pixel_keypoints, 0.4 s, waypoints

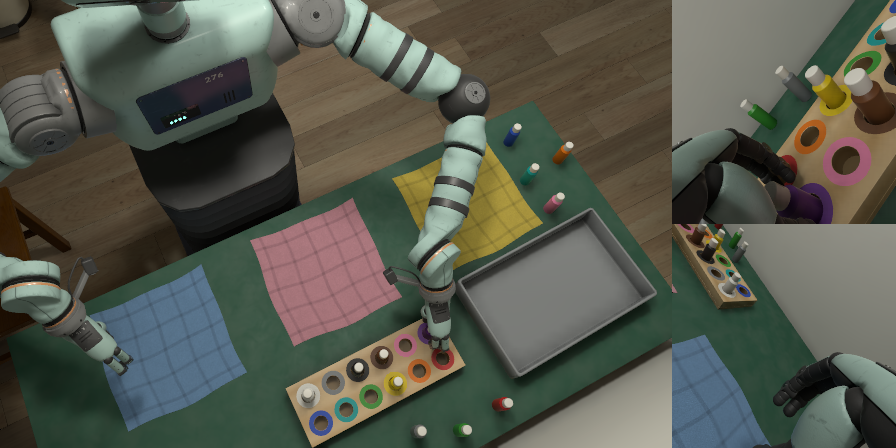R -380 218 962, -2 36 93, 66 70 -26, 36, tips 13 15 104, 18 64 105, 3 64 105. L 186 211 1095, -1 38 93, -29 -89 36, 34, tips 12 -17 104, 18 -63 105, 3 -63 105. Base. Camera 1152, 1 -36 -93

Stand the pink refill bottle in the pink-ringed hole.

R255667500272665501292705499t500499501i500501500m500501500 L604636492588635494598678492t500501500i500500500m500499500 B500500500
